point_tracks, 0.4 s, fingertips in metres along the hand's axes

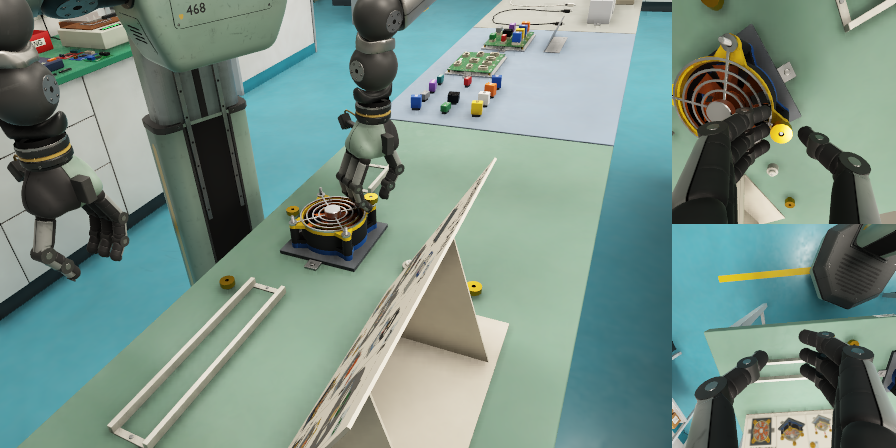R -337 45 735, 7 83 55, 46 -51 72, 36, tips 0 -28 145, 23 25 146, 0 26 146, -23 26 147. L 66 -53 983, 3 84 54, 87 -28 40, 32, tips 0 25 145, 23 -23 147, 0 -24 147, -23 -23 147. Base. Camera 573, -8 -84 -54
0: (55.6, 178.6, 0.669)
1: (70.1, 268.0, 0.714)
2: (102.5, 245.1, 0.755)
3 thumb: (0.000, -0.028, 0.145)
4 index: (0.023, 0.025, 0.146)
5 middle: (0.000, 0.026, 0.146)
6 ring: (-0.023, 0.026, 0.147)
10: (372.0, 132.0, 0.919)
11: (383.3, 190.0, 0.993)
12: (359.4, 197.4, 0.973)
13 thumb: (0.000, 0.025, 0.145)
14 index: (0.023, -0.023, 0.147)
15 middle: (0.000, -0.024, 0.147)
16 ring: (-0.023, -0.023, 0.147)
base: (0.000, 0.000, 0.000)

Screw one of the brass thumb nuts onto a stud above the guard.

0: (55.5, 178.1, 0.668)
1: (70.1, 267.6, 0.714)
2: (102.5, 244.8, 0.754)
6 ring: (-0.023, 0.026, 0.146)
10: (369.1, 131.3, 0.921)
11: (372.1, 186.9, 1.005)
12: (369.7, 200.3, 0.962)
